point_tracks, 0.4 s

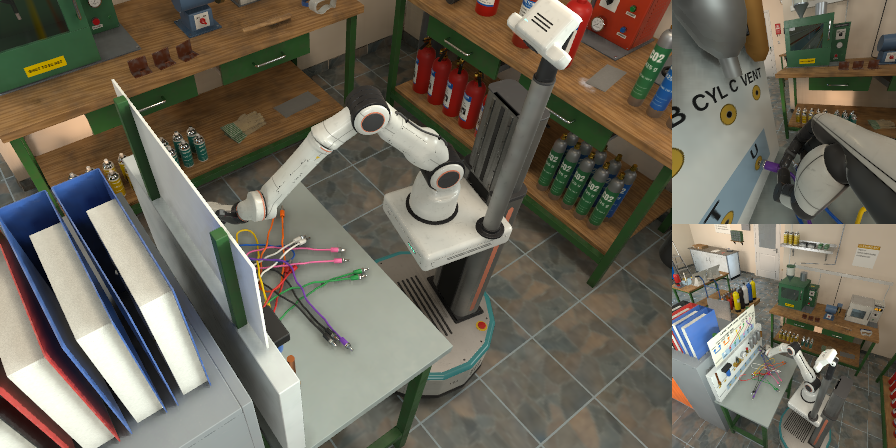R -442 58 1693, -53 77 34, -59 -63 51, 0, tips 23 56 156, 26 75 158, 10 64 90, -14 61 80, -31 59 73. Base. Camera 1409, 1 -64 -77
0: (211.5, 211.8, 1.651)
1: (195.5, 243.7, 1.688)
2: (192.6, 239.6, 1.698)
3: (0.023, 0.056, 0.156)
4: (0.026, 0.075, 0.158)
5: (0.010, 0.064, 0.090)
6: (-0.014, 0.061, 0.080)
7: (-0.031, 0.059, 0.073)
base: (0.000, 0.000, 0.000)

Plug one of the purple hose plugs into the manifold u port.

0: (211.4, 211.9, 1.650)
1: (194.4, 243.8, 1.684)
2: (191.5, 239.6, 1.694)
3: (0.027, 0.079, 0.142)
4: (0.031, 0.054, 0.144)
7: (-0.030, 0.059, 0.072)
